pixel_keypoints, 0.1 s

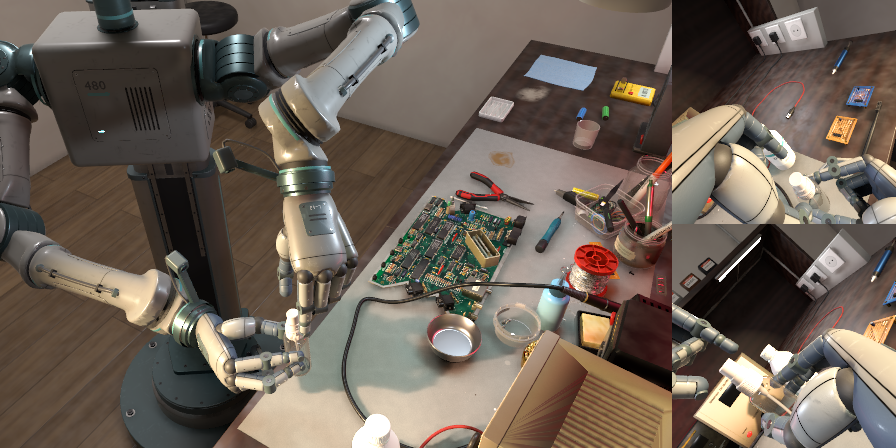R -53 159 720, 100 -5 2, 4 66 -75, 24, tips 15 26 122, 25 64 123, 6 66 122, -8 28 64, -17 30 56. L -47 98 673, -17 81 56, -39 -58 71, 30, tips 15 -13 122, 15 -79 123, 6 -37 87, -8 -31 78, -18 -32 70. Camera 694, 0 -76 -65

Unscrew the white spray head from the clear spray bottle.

R362693500457672491457700508t506535484i496482495m499490496r499500499l501500501 L485501520453607503467644508t500496500i499502500m500500501r500500500l500500500
